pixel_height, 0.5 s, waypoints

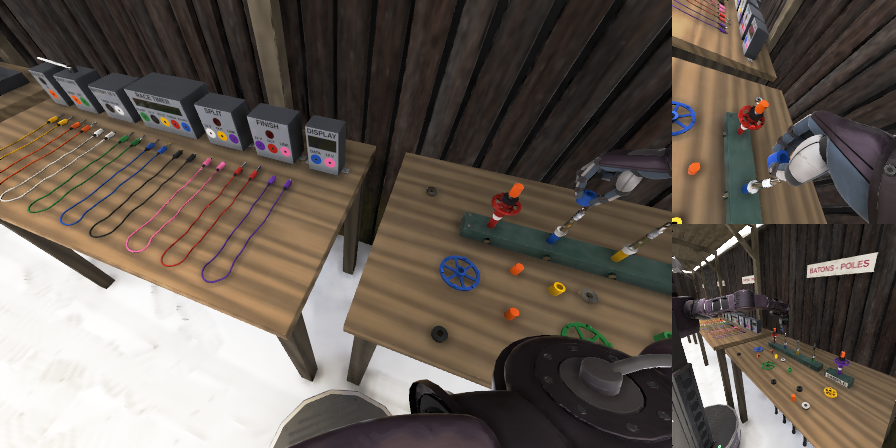R 467 363 351, -1 100 0, -43 0 90, 13, tips 13 26 104, 20 49 105, 4 53 105, -9 36 47, -18 35 43. Base. Camera 557, 0 79 62, 100 0 0

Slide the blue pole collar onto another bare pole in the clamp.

R601193196500503499488t501516495i499492497m500492497r500500500l500500500 B500500500
